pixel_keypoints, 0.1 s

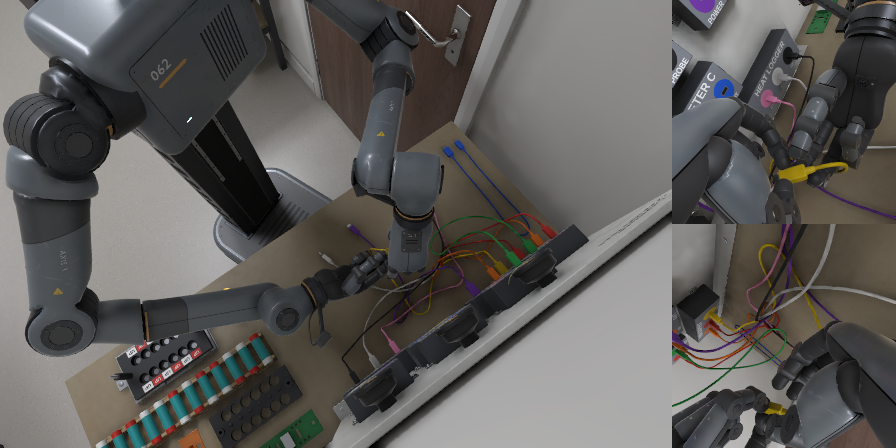R 93 67 782, 73 -64 -25, 43 13 89, 24, tips 17 27 124, 25 67 125, 6 67 124, -13 40 67. L 118 58 777, 6 12 99, -1 -99 12, 2, tips 17 -32 107, 25 -56 109, 6 -45 63, -14 -43 56. Base. Camera 911, -8 -33 -94

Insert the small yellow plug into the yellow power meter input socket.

R505599498545544501552546495t500499500i500500500m500501500r500500500 L565538500559537499559549500t501496499i499505497m500500500r500501500 B500500500
